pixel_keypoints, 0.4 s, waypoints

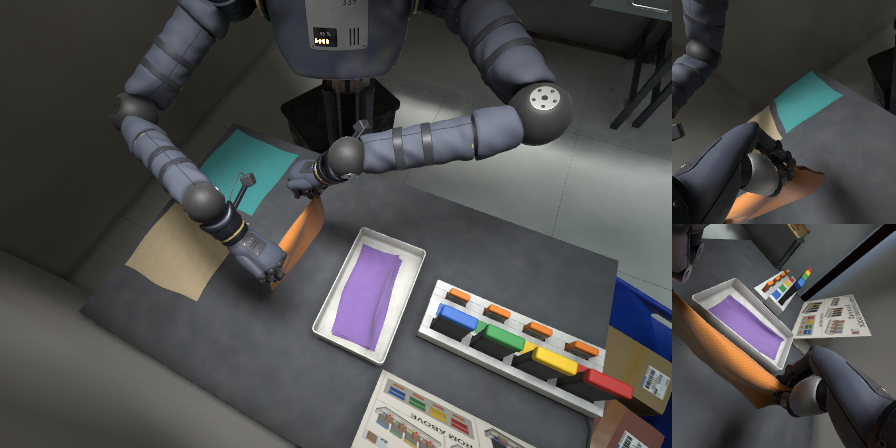R -138 104 786, 0 58 81, 89 37 -26, 0, tips 16 38 125, 26 50 126, 4 47 126, -10 43 56, -22 42 51. L -53 -74 845, 6 48 87, 89 38 -27, 0, tips 15 -39 123, 24 -50 126, 5 -49 125, -10 -43 56, -22 -42 51. Base. Camera 891, -6 -48 -88

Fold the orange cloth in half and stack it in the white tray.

R434535511t501520493i495490496m501491495r500500500l500500500 L476415511t502483493i497510496m500508495r500500500l501501502 B500500500
